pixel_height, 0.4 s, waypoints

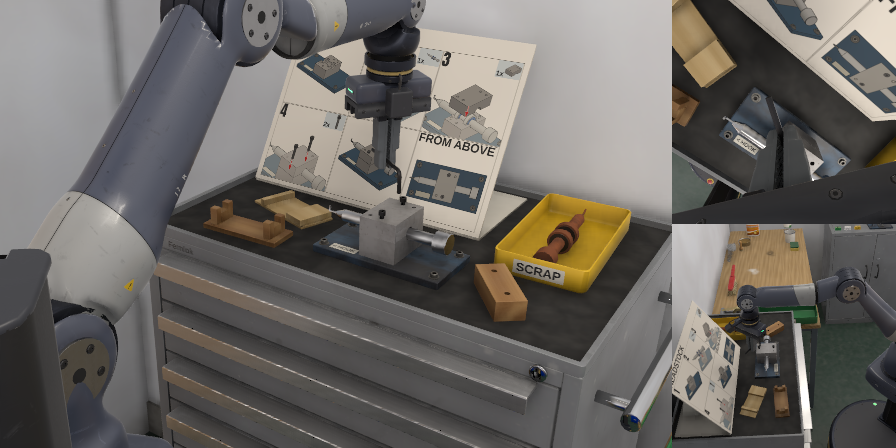R 76 403 1107, -1 100 5, 93 -1 36, 4. Base. Camera 526, 1 42 91, 100 -2 0

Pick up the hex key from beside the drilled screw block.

R392160119502510501497 B500500500
